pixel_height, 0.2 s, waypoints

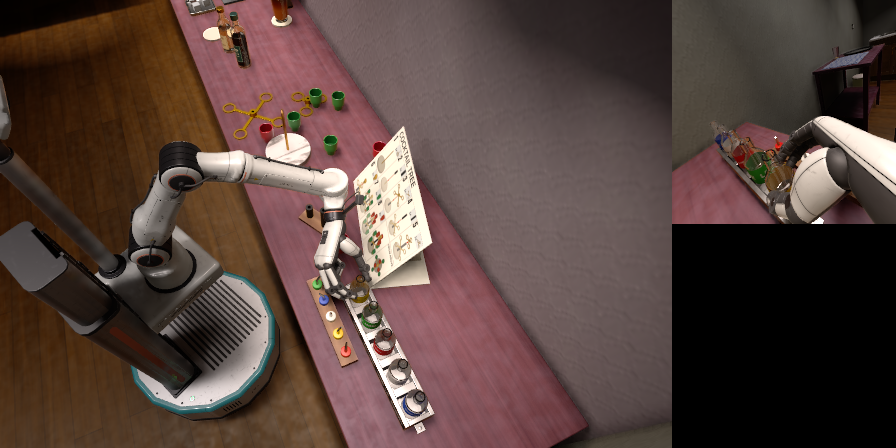R 50 1123 501, 58 61 -53, -67 0 -74, 47, tips 21 32 176, 34 100 178, 8 102 178, -14 61 79, -31 59 72. Base. Camera 1235, -1 85 53, 100 1 0

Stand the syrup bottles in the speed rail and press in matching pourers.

R357284110500500500486t502516497i498492499m500492498r500500500l501500500 B500500500
